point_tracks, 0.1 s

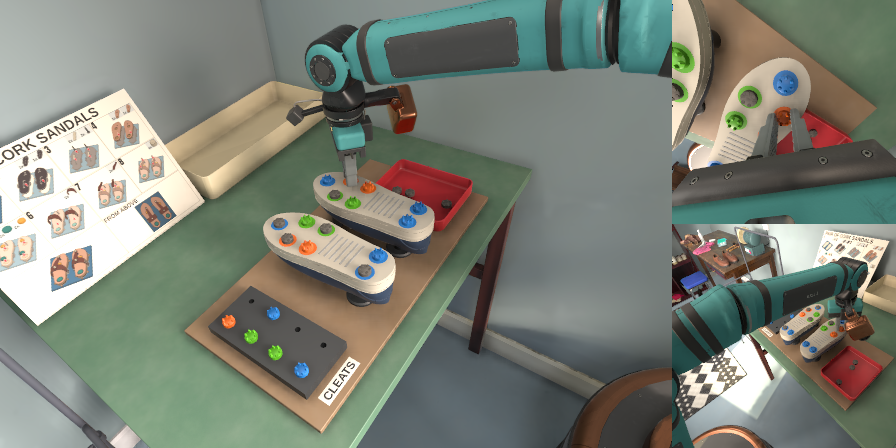R 27 -92 826, 10 73 67, -16 -66 74, 19. Camera 610, -10 -73 -67
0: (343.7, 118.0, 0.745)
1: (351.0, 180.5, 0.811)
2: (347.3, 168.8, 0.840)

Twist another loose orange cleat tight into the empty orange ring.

0: (343.3, 117.7, 0.744)
1: (351.5, 182.6, 0.805)
2: (346.3, 166.4, 0.845)
